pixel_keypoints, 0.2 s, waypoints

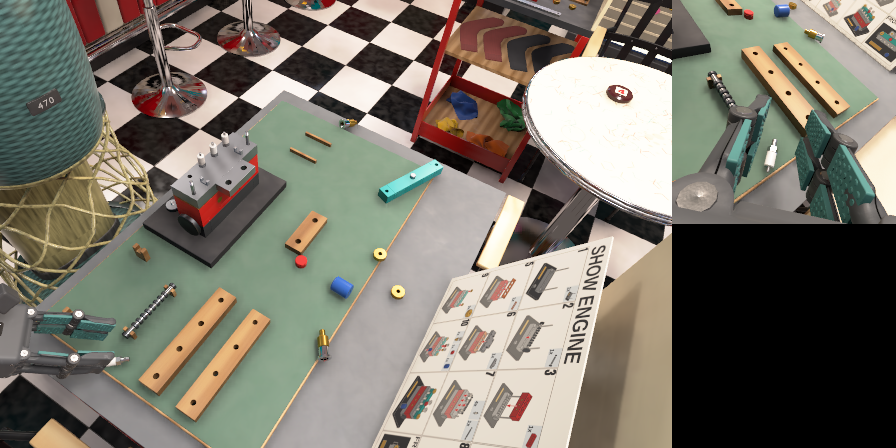R -339 171 632, 74 23 63, 23 79 -57, 37. Base. Camera 724, 10 -59 -80

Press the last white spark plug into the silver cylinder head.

R160674511264655510261712510 B500500500
